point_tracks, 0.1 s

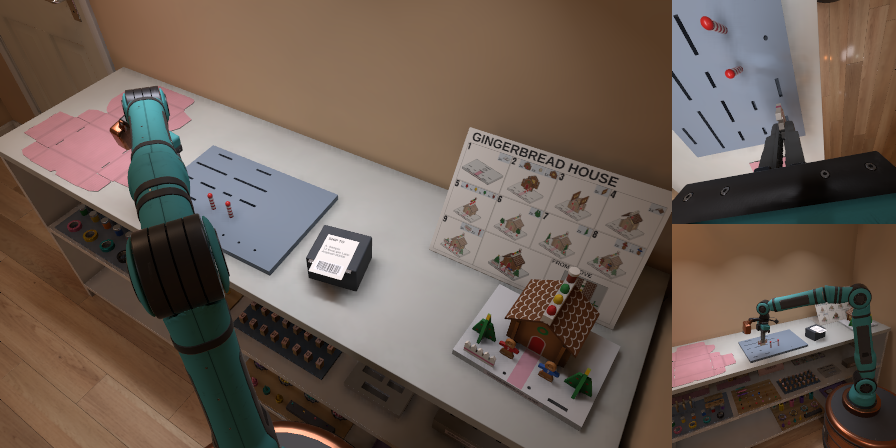R -421 -105 1290, -7 64 77, -54 62 -57, 5. Camera 959, -5 -69 -72
0: (154.4, 143.5, 1.198)
1: (167.4, 177.3, 1.297)
2: (159.9, 183.3, 1.283)

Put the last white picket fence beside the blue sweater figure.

0: (177.3, 147.3, 1.149)
1: (188.5, 182.8, 1.247)
2: (182.4, 187.8, 1.235)
